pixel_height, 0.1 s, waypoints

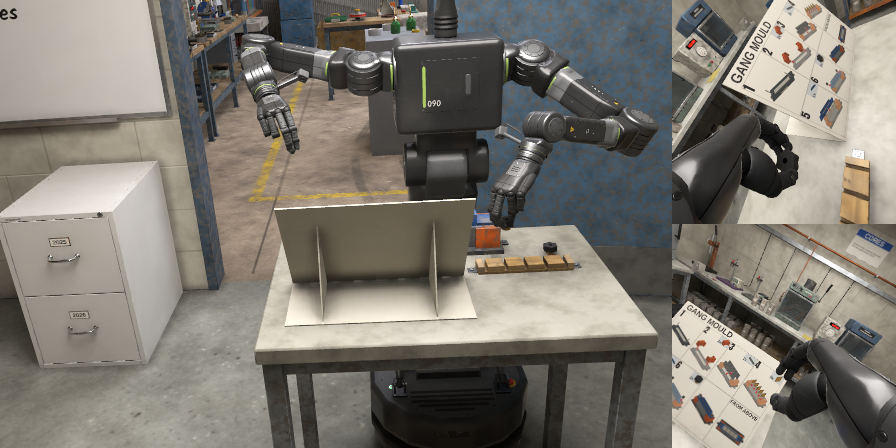R -130 419 1418, 25 89 -38, 13 -42 -90, 27, tips 14 26 125, 23 68 126, 6 67 125, -10 40 66, -21 39 59. L 345 598 1330, 0 100 0, 77 0 64, 24, tips 16 -27 124, 24 -66 126, 6 -67 125, -10 -43 56, -22 -42 51. Base. Camera 765, -3 40 92, 100 7 0

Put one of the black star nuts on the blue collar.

R292146346500500500501t500500500i500500499m499500500r500500499l500500500 L506220165500499500485t501483495i499510498m500507498r500500500l501500500 B490493500
